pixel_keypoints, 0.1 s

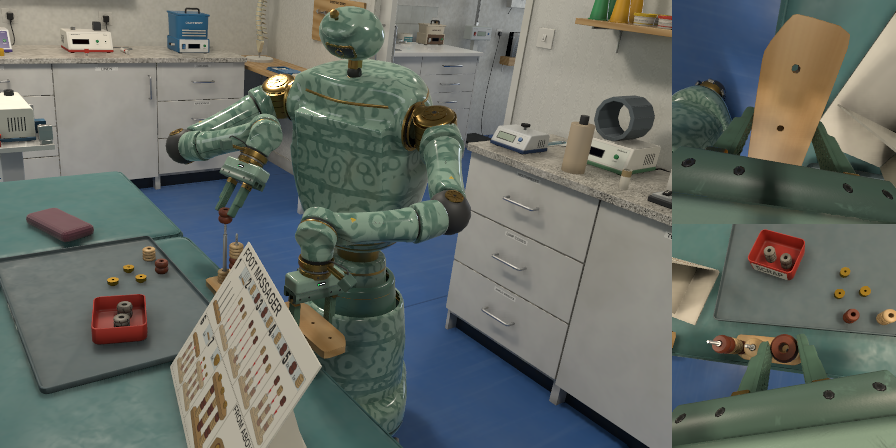R -260 -35 1526, -43 89 -12, -78 -31 55, 32. L -50 205 1290, -8 93 37, -83 14 -54, 68. Base. Camera 1463, 8 -92 -37

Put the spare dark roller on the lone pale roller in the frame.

R413421505397492507384483504 L479571500457657501491643499 B500500500
